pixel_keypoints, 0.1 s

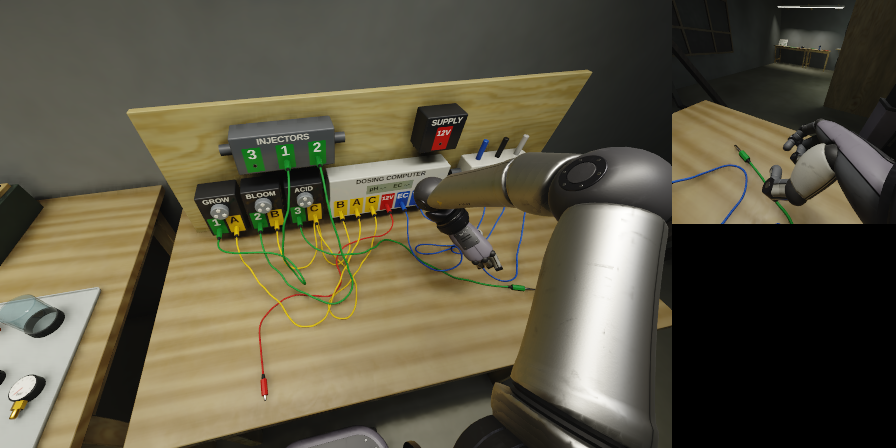R 339 70 596, 66 38 65, 22 74 -64, 14, tips 14 21 90, 14 59 91, 5 36 62, -8 34 55. Base. Head -12 48. Camera 603, 0 -67 -74

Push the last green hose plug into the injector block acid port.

R650527555664559526669574533t500500500m500500499r500500500
